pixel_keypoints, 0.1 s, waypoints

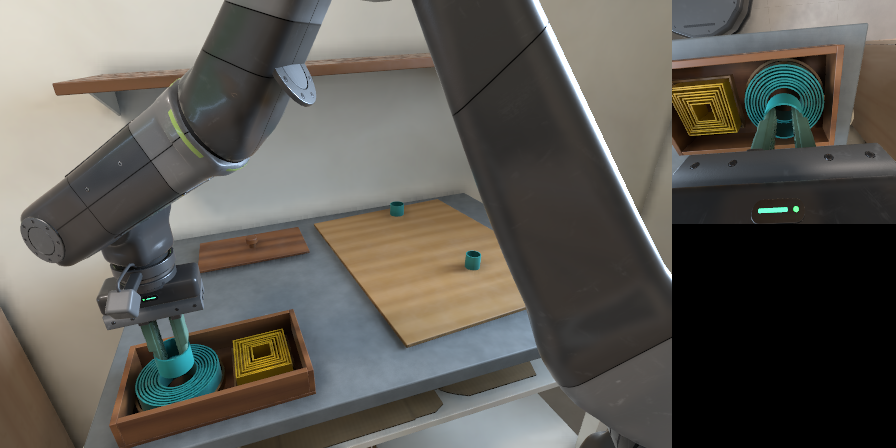R -222 175 514, 5 90 43, -95 17 -24, 19. Base. Camera 437, -5 -90 -42

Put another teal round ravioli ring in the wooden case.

R314584504354688504321700502 B500500500
